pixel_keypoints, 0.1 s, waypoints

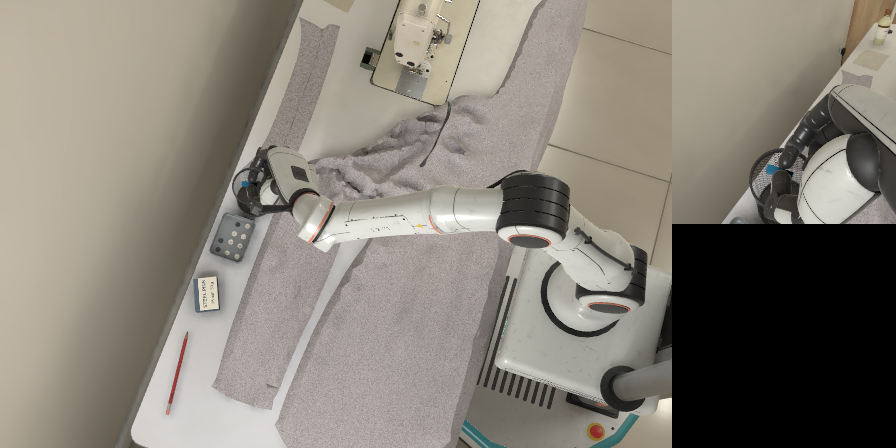R -179 -83 1709, -58 19 79, 7 -96 28, 0, tips 26 52 155, 26 78 157, 9 63 96, -14 59 85, -31 57 77. Camera 1716, 0 -28 -96

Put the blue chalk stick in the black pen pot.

R444419502414447502415433502t500503499i500498499m500500501r500500500l501500500
